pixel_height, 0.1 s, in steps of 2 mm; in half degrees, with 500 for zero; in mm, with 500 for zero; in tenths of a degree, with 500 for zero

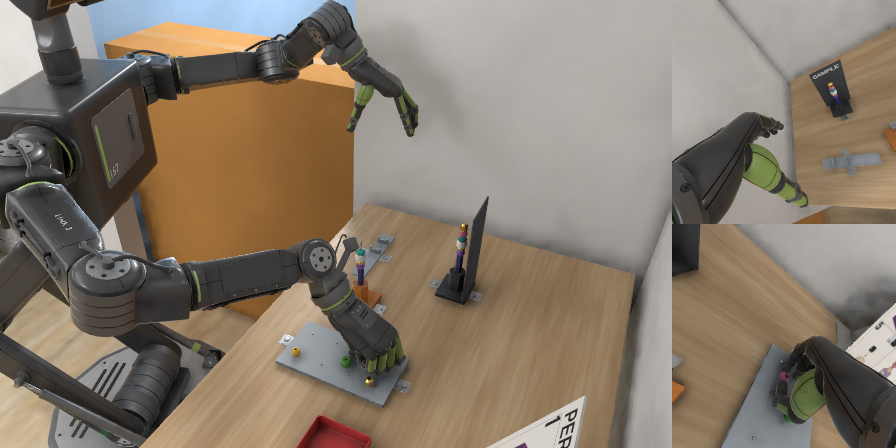R 57 730 662, 2 100 0, 88 -1 -48, 4, tips 18 33 106, 19 59 107, 6 43 72, -10 41 64, -21 39 58. L 84 469 1041, 0 100 0, -99 0 14, 96, tips 15 12 123, 21 -106 124, 4 -106 125, -13 -107 122, -28 -104 102. Base. Camera 1515, -1 56 83, 100 1 0

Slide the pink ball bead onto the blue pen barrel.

R373359399500500500496t500503499i501496499m500500497r500500497l501500498 L380127523 B500500500
